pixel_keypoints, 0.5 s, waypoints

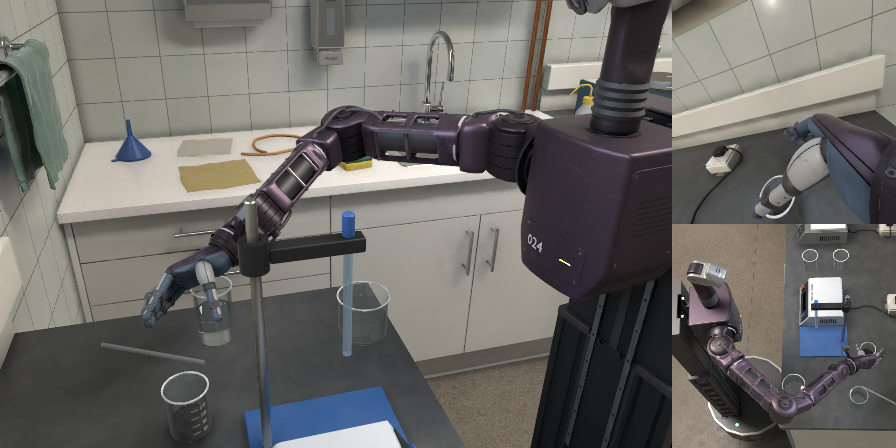R -218 130 805, 2 84 -54, -100 1 -2, 81, tips 13 -10 103, 18 89 104, 3 90 105, -11 90 102, -24 88 86. Camera 1546, 0 -90 -44

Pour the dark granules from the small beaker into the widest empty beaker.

R359551503384660503313662504
